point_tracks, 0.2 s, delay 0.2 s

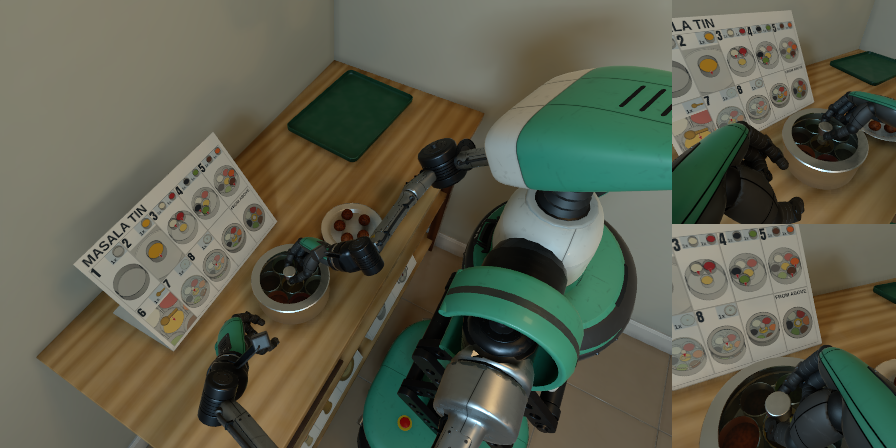R -105 111 1041, -59 65 48, -39 -75 54, 14, tips 16 26 124, 16 65 125, 6 45 63, -10 43 56, -22 41 51. L -139 214 889, 49 16 86, 61 64 -46, 21, tips 15 -22 124, 15 -72 125, 7 -44 74, -10 -41 66, -21 -39 59. Base. Camera 999, 0 -59 -81
0: (319.6, 238.1, 0.983)
1: (292.4, 276.7, 1.032)
2: (287.6, 265.1, 1.050)
3: (0.016, 0.026, 0.124)
4: (0.016, 0.065, 0.125)
5: (0.006, 0.045, 0.063)
6: (-0.010, 0.043, 0.056)
7: (-0.022, 0.041, 0.051)
10: (222.9, 334.5, 0.786)
11: (270.8, 338.7, 0.880)
12: (259.8, 323.3, 0.898)
13: (0.015, -0.022, 0.124)
14: (0.015, -0.072, 0.125)
15: (0.007, -0.044, 0.074)
16: (-0.010, -0.041, 0.066)
17: (-0.021, -0.039, 0.059)
base: (0.000, 0.000, 0.000)

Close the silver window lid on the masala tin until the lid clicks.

0: (320.0, 242.5, 0.997)
1: (292.1, 278.1, 1.048)
2: (289.3, 271.2, 1.059)
3: (0.018, 0.046, 0.118)
4: (0.019, 0.045, 0.118)
7: (-0.021, 0.041, 0.052)
10: (223.0, 334.5, 0.786)
11: (270.9, 338.7, 0.880)
12: (259.9, 323.3, 0.898)
13: (0.015, -0.021, 0.124)
15: (0.007, -0.044, 0.073)
16: (-0.010, -0.041, 0.065)
